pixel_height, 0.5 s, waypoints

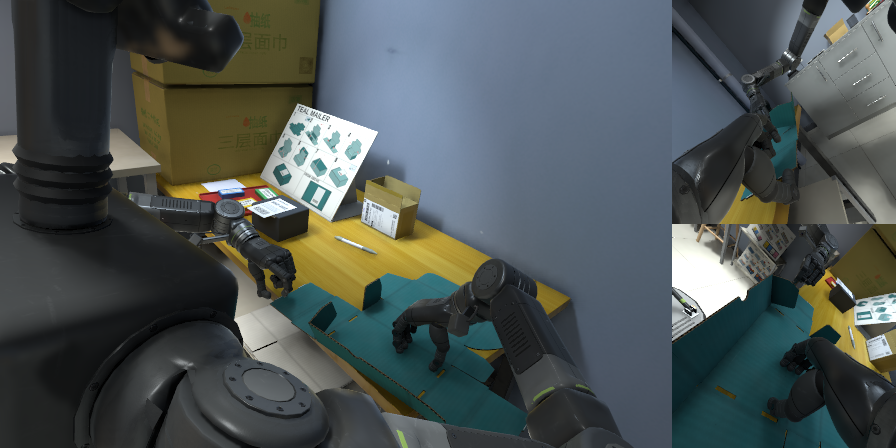R 201 532 587, 1 100 0, -76 1 65, 52, tips 15 13 124, 21 80 125, 4 80 125, -12 81 122, -28 83 109. L -68 531 721, 41 84 -36, -62 55 56, 28, tips 16 -17 107, 16 -77 108, 6 -43 74, -10 -40 66, -21 -39 60. Base. Camera 549, 4 43 90, 100 -10 0

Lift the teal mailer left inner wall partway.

R415359006497500498504t500500500i502507500m500501501r500500500l500501500 L283311000499500500500t500500500i500500500m500500500r500499500l501501500 B500500500
